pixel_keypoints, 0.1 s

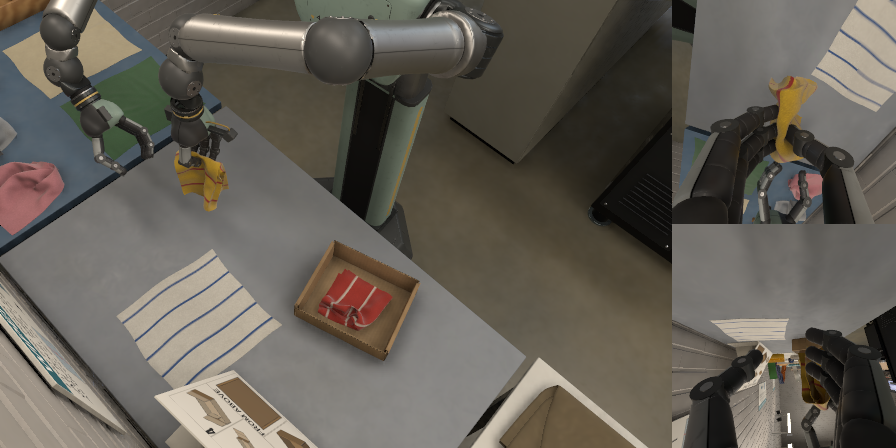R -464 -145 1247, 50 79 36, 66 -62 43, 49, tips 0 -34 145, 23 33 147, 0 33 146, -23 33 147. L -293 -141 1165, -8 51 86, -40 77 -49, 0, tips 0 8 143, 23 -13 147, 0 -9 148, -23 -13 147. Base. Camera 1202, 8 -50 -86

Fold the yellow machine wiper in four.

R265338506287418497315389499i500500500m500500500r500500500 L355344492359405493366397492t500490495i500500500m500514494r500501500 B500500500
